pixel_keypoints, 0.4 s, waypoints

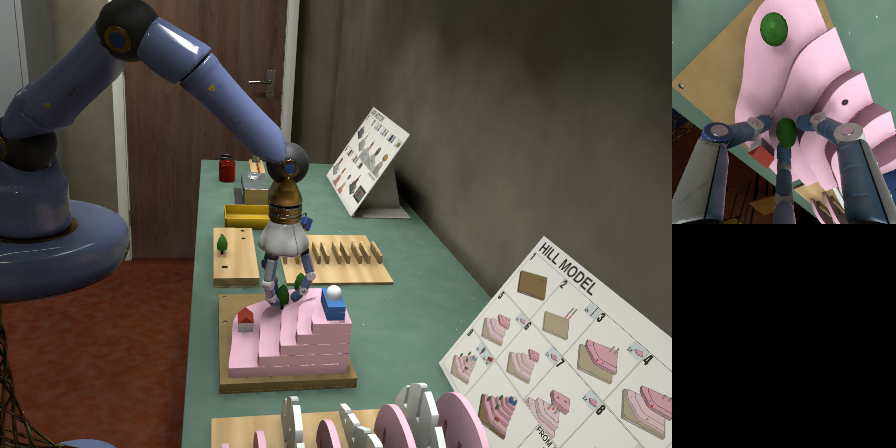R -103 132 1086, -7 94 33, 59 31 -74, 33, tips 0 -24 146, 21 13 146, -21 12 146. Base. Camera 617, 9 -93 -36

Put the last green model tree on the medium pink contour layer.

R448506497437586499453604495t500499500i501500500m498501500
